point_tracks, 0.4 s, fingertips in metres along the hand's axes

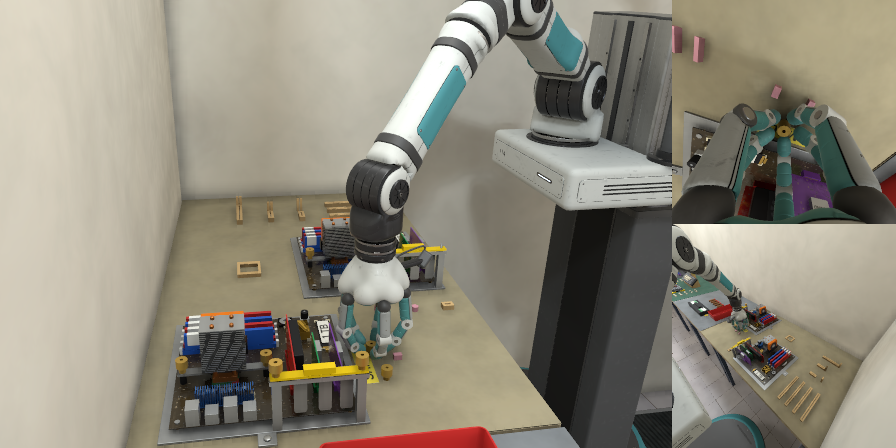R 55 183 906, -1 93 38, -35 35 -87, 25, tips 0 -21 147, 19 -6 146, 12 16 147, -12 16 146, -19 -6 147. Base. Camera 1332, 1 -93 -38
0: (373.3, 271.9, 0.861)
1: (374.7, 334.2, 0.925)
2: (366.0, 349.4, 0.886)
3 thumb: (0.000, -0.021, 0.147)
4 index: (0.019, -0.006, 0.146)
5 middle: (0.012, 0.016, 0.147)
6 ring: (-0.012, 0.016, 0.146)
7 little: (-0.019, -0.006, 0.147)
base: (0.000, 0.000, 0.000)

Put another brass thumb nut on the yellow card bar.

0: (372.9, 272.5, 0.861)
1: (373.4, 336.5, 0.921)
2: (366.6, 348.2, 0.891)
3 thumb: (0.000, -0.015, 0.147)
4 index: (0.015, -0.004, 0.146)
5 middle: (0.009, 0.012, 0.147)
6 ring: (-0.010, 0.012, 0.146)
7 little: (-0.014, -0.004, 0.147)
